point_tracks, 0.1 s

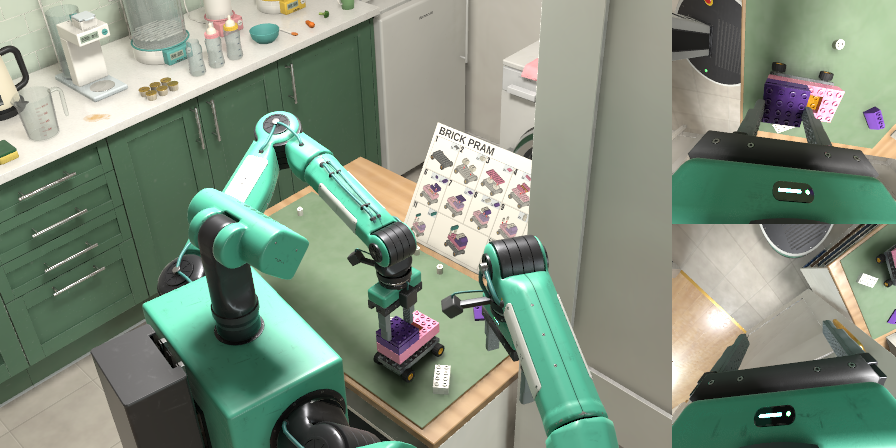R 267 223 1308, 8 81 58, -28 -54 79, 110. L 126 208 1735, 9 81 58, 71 -46 54, 56. Base. Camera 1314, -8 -81 -58
0: (511.4, 308.9, 1.238)
1: (527.5, 396.9, 1.256)
2: (490.4, 339.8, 1.359)
10: (393.5, 279.1, 1.666)
11: (408.7, 314.7, 1.756)
12: (383.7, 334.3, 1.715)
base: (0.000, 0.000, 0.000)

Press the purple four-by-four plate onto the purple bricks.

0: (511.4, 308.9, 1.238)
1: (527.6, 397.0, 1.256)
2: (490.4, 339.9, 1.359)
10: (393.4, 283.1, 1.672)
11: (406.7, 319.7, 1.759)
12: (385.0, 336.7, 1.723)
